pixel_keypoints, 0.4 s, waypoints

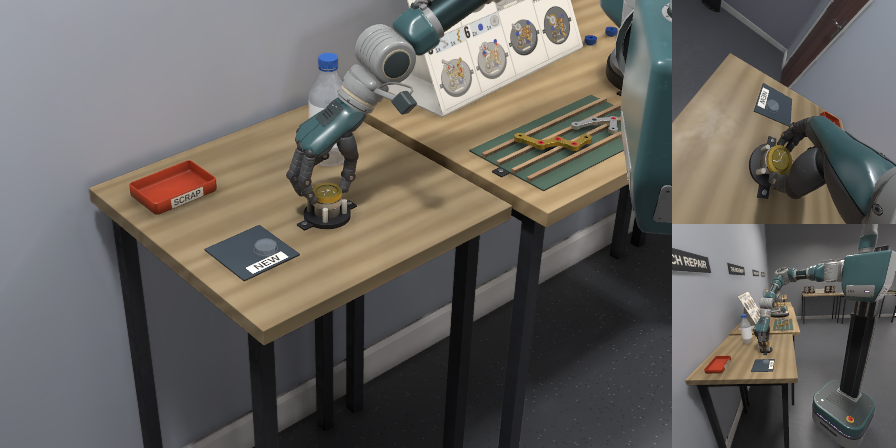R -14 -53 1696, 2 82 57, -91 25 -32, 38, tips 15 20 124, 24 74 125, 7 73 125, -10 43 56, -22 42 50. Base. Camera 946, -1 -83 -56

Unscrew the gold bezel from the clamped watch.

R488345500499440502481458497t500514497i499493499m499494498r500500500l501499500 B500500500
